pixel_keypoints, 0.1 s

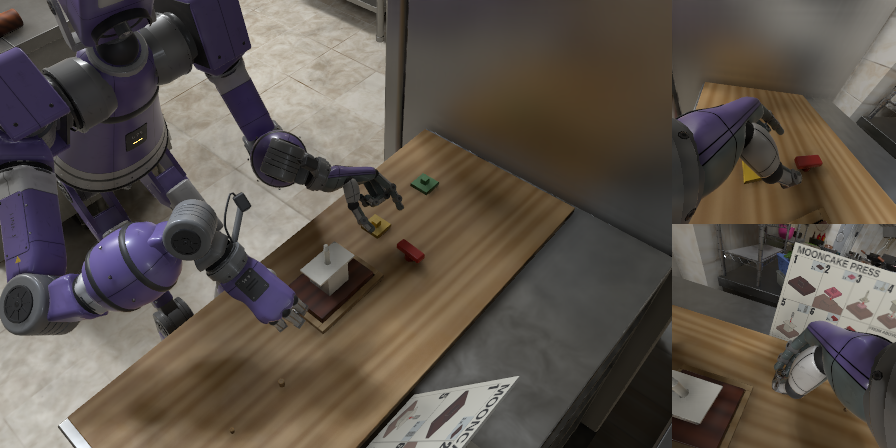R -69 138 993, 28 44 85, 68 53 -50, 10, tips 16 30 124, 24 56 125, 7 55 126, -10 41 61. L 93 -17 1193, 57 82 7, -73 54 -42, 43, tips 15 -7 124, 15 -87 125, 7 -43 74, -10 -40 66. Base. Camera 973, -5 -66 -75

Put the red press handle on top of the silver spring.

R440536508462575505470586510t500506499i499498499m499495497r500500500 L512409500t500500500i500500500m500500500r500500500 B500500500
